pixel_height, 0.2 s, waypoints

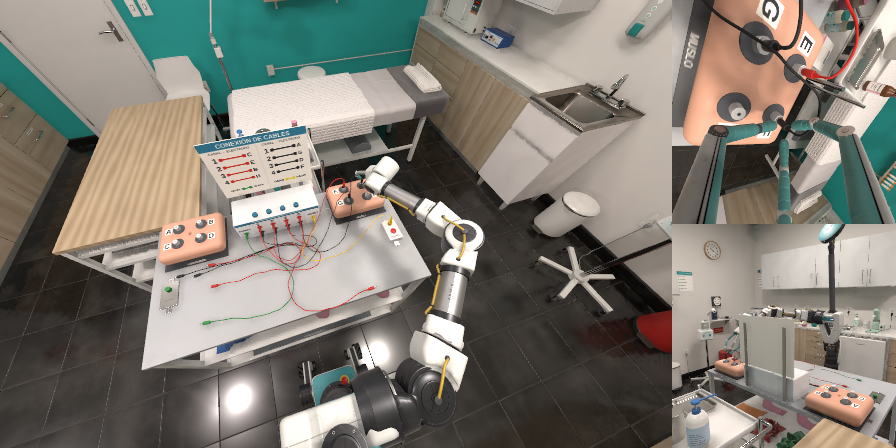R 138 828 806, -17 79 59, -16 -61 77, 26, tips 0 -19 199, 17 10 199, -17 10 200. Base. Camera 975, 0 84 54, 100 0 0

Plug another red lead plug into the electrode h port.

R365182165495491490501i500500500m500499499 B500500500
